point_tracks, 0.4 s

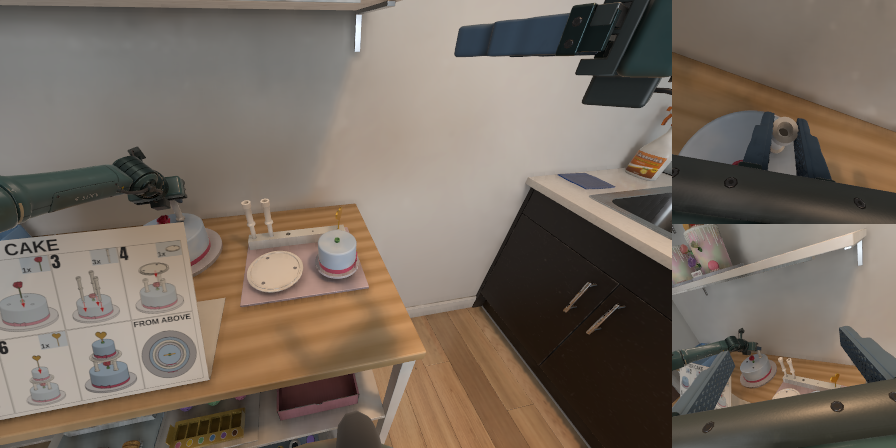R 156 -170 241, -65 -39 65, 76 -36 55, 110. L -456 -68 714, -25 14 96, 94 -19 27, 22. Base. Camera 527, 0 -80 -59
0: (703.9, 29.9, 0.163)
1: (469.0, 40.1, 0.205)
2: (525.4, 44.1, 0.276)
10: (152.8, 186.8, 0.599)
11: (179.9, 197.4, 0.720)
12: (163.2, 199.9, 0.709)
base: (0.000, 0.000, 0.000)

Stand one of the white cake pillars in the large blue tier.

10: (152.8, 186.4, 0.599)
11: (182.2, 197.1, 0.722)
12: (160.8, 200.2, 0.707)
